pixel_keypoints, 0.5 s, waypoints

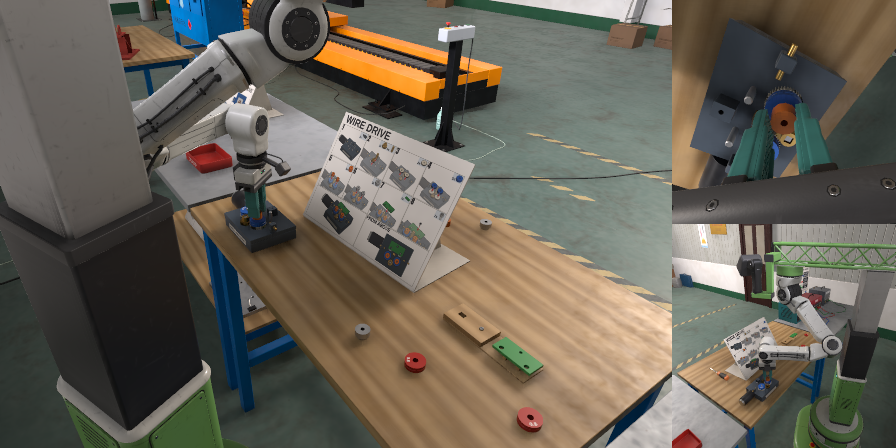R -195 -36 1220, 0 85 53, -33 50 -80, 23. Base. Camera 695, 0 -85 -52

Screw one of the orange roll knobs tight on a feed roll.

R416413504424479491417480516 B500500500
